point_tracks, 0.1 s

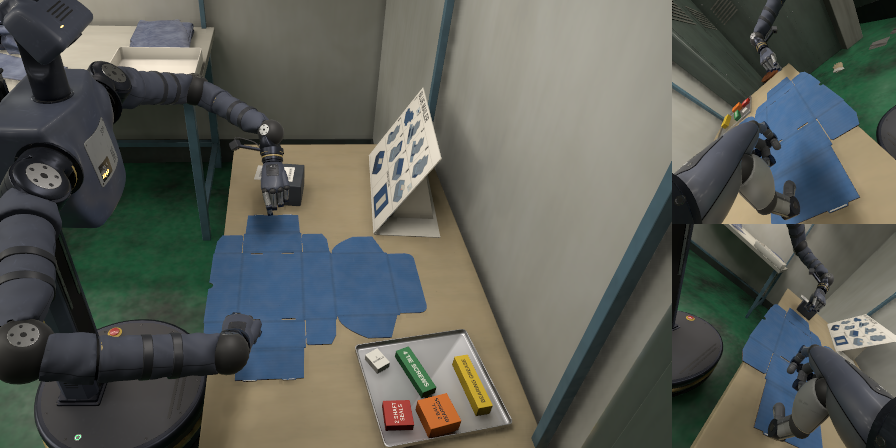R -211 266 1159, -4 64 77, -1 -77 64, 29, tips 16 17 108, 16 77 107, 6 43 74, -10 40 66, -21 40 60. L -185 -34 1529, -1 88 47, -14 -47 87, 31, tips 16 -15 109, 16 -77 107, 6 -43 75, -10 -40 66, -22 -39 60. Base. Camera 1780, 4 -78 -63
0: (229.7, 319.9, 1.067)
1: (234.4, 358.8, 1.144)
2: (236.8, 337.7, 1.175)
3: (0.016, 0.017, 0.108)
4: (0.016, 0.077, 0.107)
5: (0.006, 0.043, 0.074)
6: (-0.010, 0.040, 0.066)
7: (-0.021, 0.040, 0.060)
10: (266.8, 170.9, 1.473)
11: (268.6, 206.7, 1.552)
12: (269.1, 214.8, 1.507)
13: (0.016, -0.015, 0.109)
14: (0.016, -0.077, 0.107)
15: (0.006, -0.043, 0.075)
16: (-0.010, -0.040, 0.066)
17: (-0.022, -0.039, 0.060)
base: (0.000, 0.000, 0.000)

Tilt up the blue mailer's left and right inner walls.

0: (232.8, 328.3, 1.052)
1: (237.3, 368.2, 1.127)
2: (238.8, 346.3, 1.160)
3: (0.016, 0.016, 0.107)
4: (0.016, 0.078, 0.108)
5: (0.006, 0.044, 0.075)
10: (253.5, 167.4, 1.488)
11: (255.6, 203.3, 1.564)
12: (255.1, 210.1, 1.526)
13: (0.015, -0.019, 0.110)
14: (0.017, -0.073, 0.106)
15: (0.006, -0.043, 0.073)
16: (-0.010, -0.040, 0.065)
17: (-0.021, -0.039, 0.059)
